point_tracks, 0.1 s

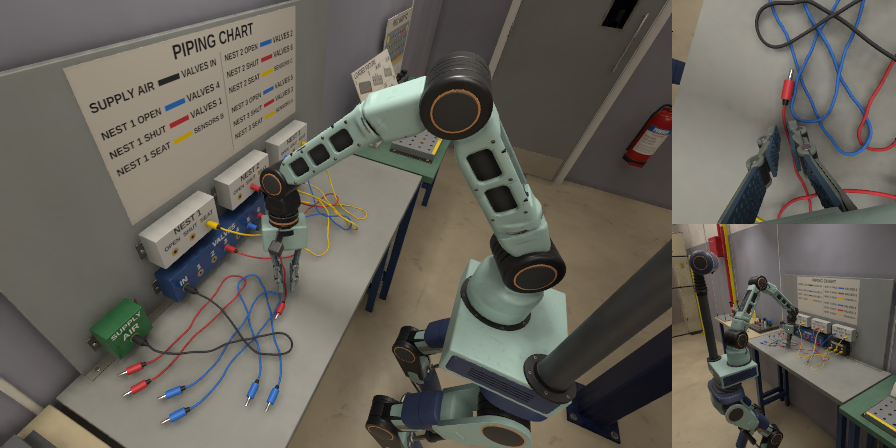R -120 145 822, -4 84 54, -98 7 -19, 15. Base. Camera 696, 8 -74 -67
0: (284.0, 242.6, 0.757)
1: (293.0, 281.7, 0.825)
2: (278.6, 283.1, 0.818)
base: (0.000, 0.000, 0.000)

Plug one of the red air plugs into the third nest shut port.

0: (284.2, 244.7, 0.761)
1: (293.0, 283.4, 0.830)
2: (278.7, 284.8, 0.823)
